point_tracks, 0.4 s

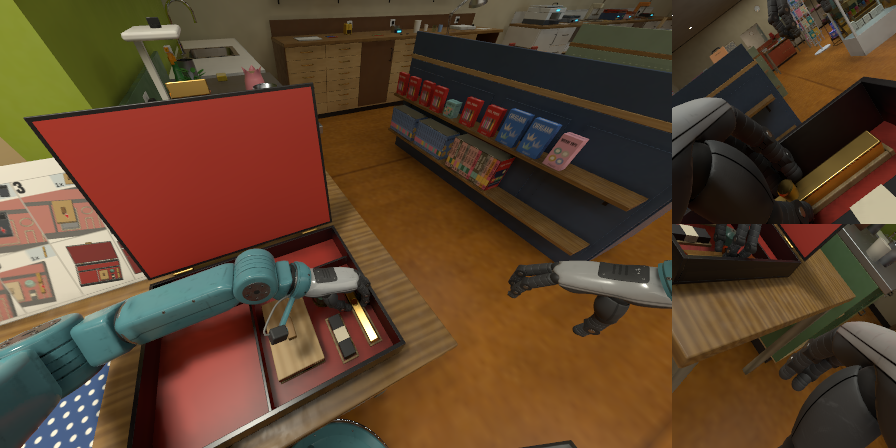R 356 143 378, 0 70 72, -71 -51 49, 80, tips 15 -1 125, 21 94 125, 4 94 126. L 41 169 478, 39 65 65, -87 49 3, 16, tips 14 -30 124, 21 -62 125, 3 -60 125. Base. Head -6 46. Camera 1294, 0 -70 -72
0: (608.1, 268.4, 0.292)
1: (583.1, 329.4, 0.354)
2: (513.4, 288.3, 0.403)
3: (0.015, -0.001, 0.125)
4: (0.021, 0.094, 0.125)
5: (0.004, 0.094, 0.126)
10: (331.4, 273.6, 0.400)
11: (346.8, 306.1, 0.478)
12: (361.6, 297.9, 0.477)
13: (0.014, -0.030, 0.124)
14: (0.021, -0.062, 0.125)
15: (0.003, -0.060, 0.125)
base: (0.000, 0.000, 0.000)
head: (-0.100, 0.800)

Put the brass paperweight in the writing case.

0: (608.2, 268.4, 0.292)
1: (583.1, 329.4, 0.354)
2: (513.5, 288.3, 0.403)
10: (331.1, 273.6, 0.400)
11: (345.3, 306.8, 0.479)
12: (362.5, 297.3, 0.477)
13: (0.014, -0.028, 0.124)
14: (0.021, -0.065, 0.125)
15: (0.002, -0.065, 0.125)
head: (-0.097, 0.799)
